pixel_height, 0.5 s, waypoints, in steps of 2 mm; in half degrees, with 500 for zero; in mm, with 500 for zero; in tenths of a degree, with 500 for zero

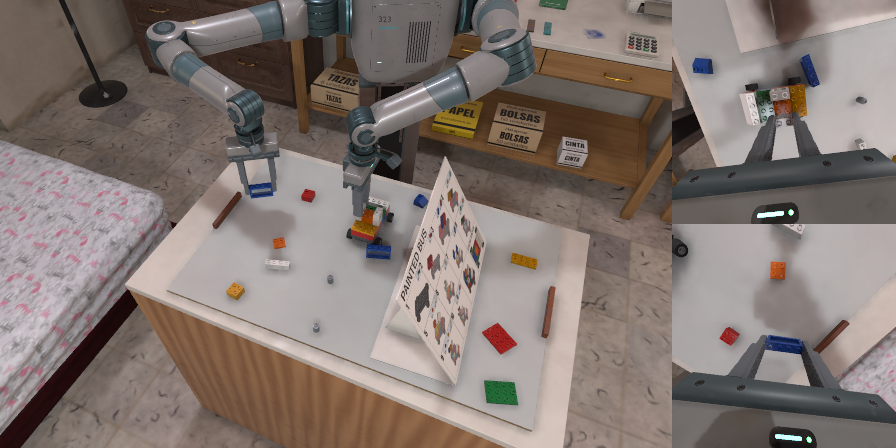R -228 916 945, 0 100 -1, -99 0 -15, 63. L 46 912 862, 0 100 0, -40 0 -92, 31. Base. Camera 1876, -2 75 66, 100 2 0

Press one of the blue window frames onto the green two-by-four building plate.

R259187480500500500490 L360207480500500500490 B500500500
